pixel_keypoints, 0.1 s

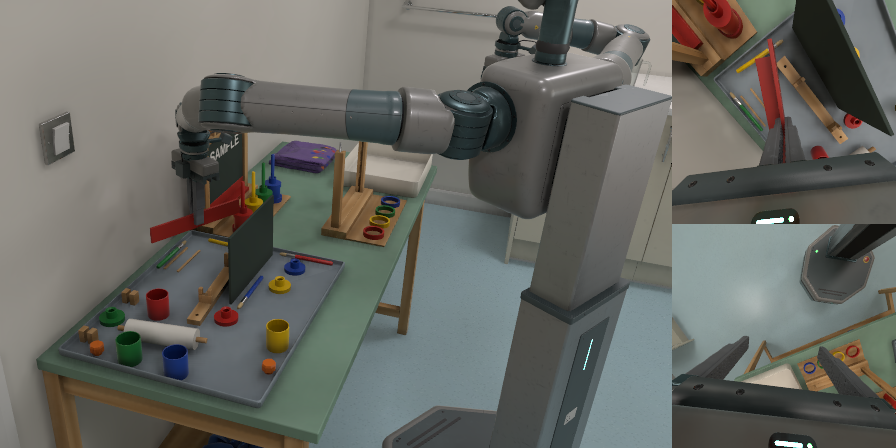R 466 -326 1924, -6 89 46, -76 26 -60, 128. L -343 -14 1629, -6 89 45, 72 35 -59, 5. Base. Camera 1671, 6 -89 -46

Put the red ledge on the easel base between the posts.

R665271500 L375387505378458505375453504 B500500500
